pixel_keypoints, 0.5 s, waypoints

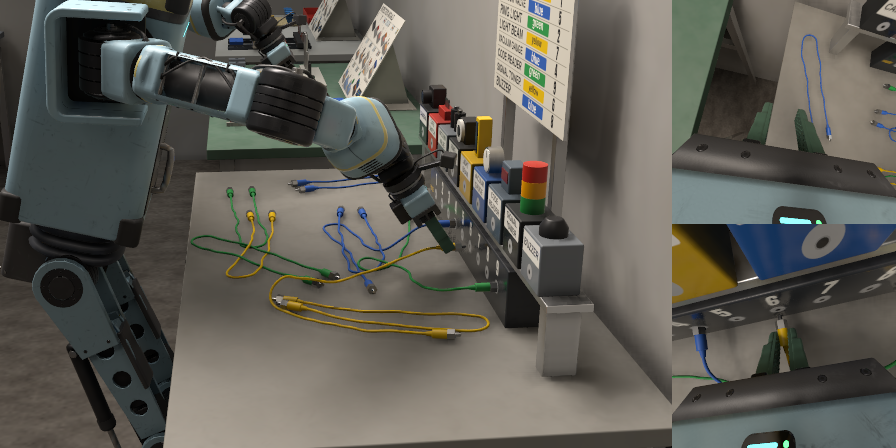R 191 33 1689, 54 77 32, 10 32 -94, 13. L -72 -310 2227, 56 76 33, 10 33 -94, 33. Base. Camera 649, 0 -94 -33

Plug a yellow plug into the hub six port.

R580445500615523497617529504 L438234500 B500500500
